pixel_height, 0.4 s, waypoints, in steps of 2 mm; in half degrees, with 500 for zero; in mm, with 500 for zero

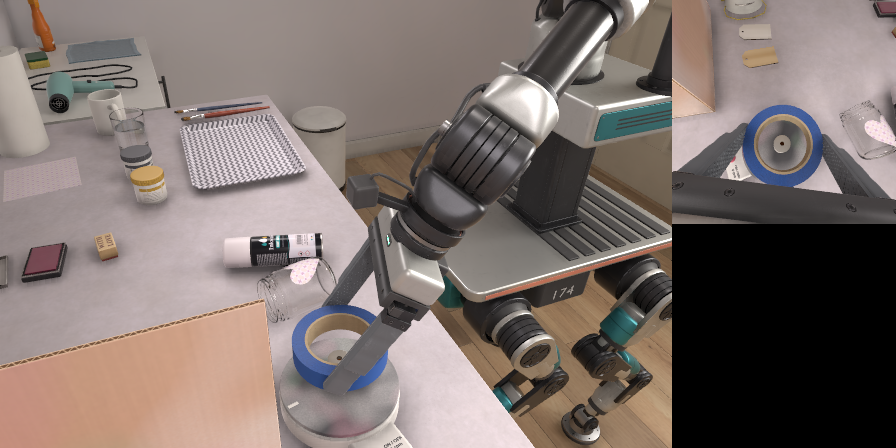R -4 459 430, -50 87 -2, -4 0 100, 109. Camera 1326, 0 56 83, 100 1 0

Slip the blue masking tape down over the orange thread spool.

R335366411500500500490
